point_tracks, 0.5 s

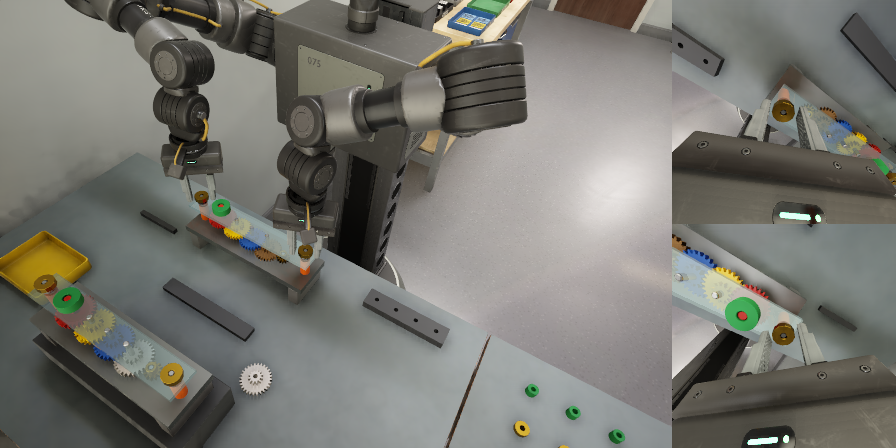R -291 -64 910, -7 68 73, -98 10 -18, 37. L -60 49 827, -7 68 73, -99 -15 5, 37. Base. Camera 774, 7 -68 -73
0: (189.9, 147.9, 0.823)
1: (213.6, 192.0, 0.915)
2: (186.1, 194.2, 0.905)
10: (305.2, 204.5, 0.740)
11: (289.9, 246.1, 0.828)
12: (318.7, 250.4, 0.826)
base: (0.000, 0.000, 0.000)

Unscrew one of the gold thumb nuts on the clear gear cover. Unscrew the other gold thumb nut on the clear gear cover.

0: (190.3, 148.0, 0.823)
1: (205.2, 192.8, 0.912)
2: (195.5, 193.6, 0.908)
10: (305.7, 204.0, 0.739)
11: (299.5, 247.1, 0.827)
12: (309.8, 248.6, 0.826)
